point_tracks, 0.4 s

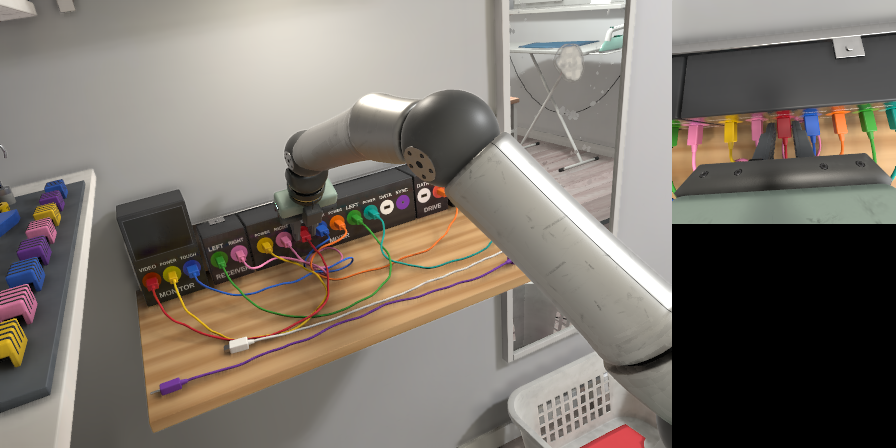R -65 15 1025, -8 60 80, 91 -28 30, 23. Base. Camera 482, -15 -90 -40
0: (304.8, 192.2, 0.930)
1: (293.2, 233.5, 1.019)
2: (312.8, 227.4, 1.032)
base: (0.000, 0.000, 0.000)

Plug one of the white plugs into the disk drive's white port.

0: (304.7, 192.5, 0.929)
1: (291.3, 233.6, 1.018)
2: (313.7, 226.6, 1.033)
